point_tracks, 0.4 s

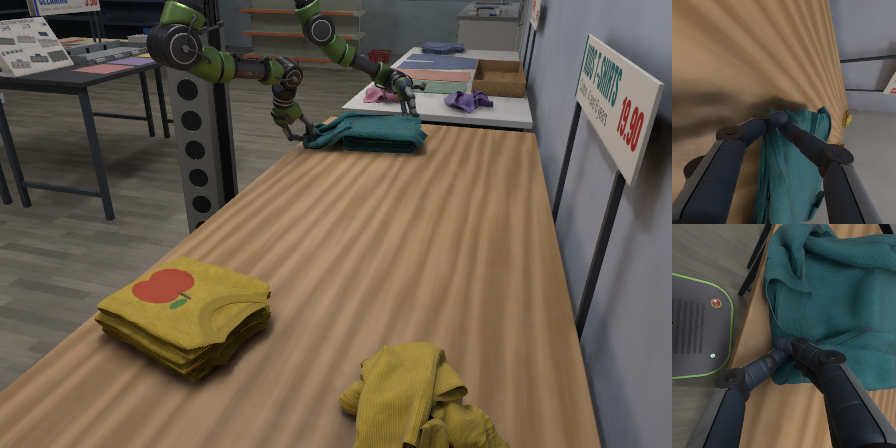R -95 -274 1596, 48 55 68, 84 -52 -17, 0, tips 0 -2 143, 12 -2 144, -12 8 147. L 269 -384 1727, 23 86 -45, -1 -46 -89, 9, tips 0 4 145, 12 -5 147, -12 -38 146. Base. Camera 504, 0 -89 -45
0: (284.8, 111.1, 1.514)
1: (302.8, 139.1, 1.598)
2: (308.0, 135.7, 1.595)
3: (0.000, -0.002, 0.143)
4: (0.012, -0.002, 0.144)
5: (-0.012, 0.008, 0.147)
10: (402.6, 86.5, 1.781)
11: (413.2, 109.4, 1.714)
12: (412.2, 114.9, 1.740)
13: (0.000, 0.004, 0.145)
14: (0.012, -0.005, 0.147)
15: (-0.012, -0.038, 0.146)
base: (0.000, 0.000, 0.000)

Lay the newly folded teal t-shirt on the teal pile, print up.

0: (284.9, 111.1, 1.514)
1: (302.8, 139.2, 1.598)
2: (308.0, 135.8, 1.595)
3: (0.000, 0.027, 0.123)
4: (0.012, -0.021, 0.132)
5: (-0.012, -0.020, 0.131)
10: (402.6, 86.5, 1.781)
11: (413.2, 109.8, 1.716)
12: (412.3, 114.5, 1.738)
13: (0.000, 0.005, 0.145)
14: (0.012, -0.004, 0.147)
15: (-0.012, -0.029, 0.147)
